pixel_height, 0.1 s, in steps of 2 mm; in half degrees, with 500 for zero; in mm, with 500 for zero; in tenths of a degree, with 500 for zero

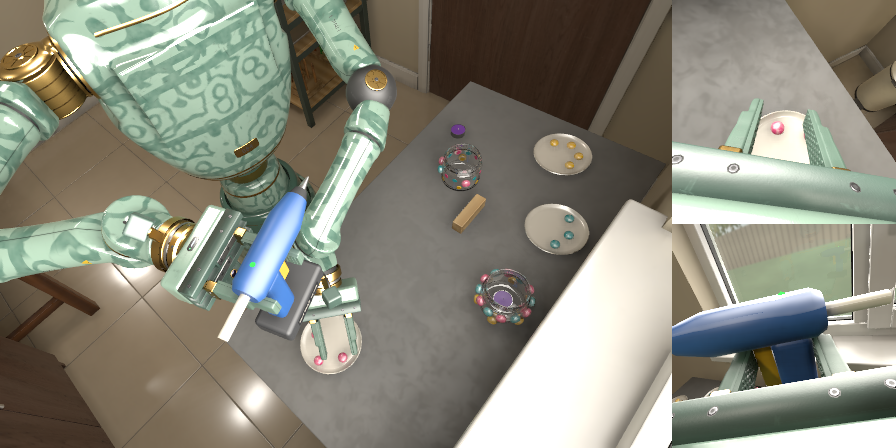R -129 419 192, 93 -1 -38, -38 0 -93, 50. L -117 758 206, 9 71 -70, -99 0 -13, 44. Base. Camera 1625, -13 84 52, 99 16 0

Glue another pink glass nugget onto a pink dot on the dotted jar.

R279278604500500500498 L337349429500500500480 B500500500
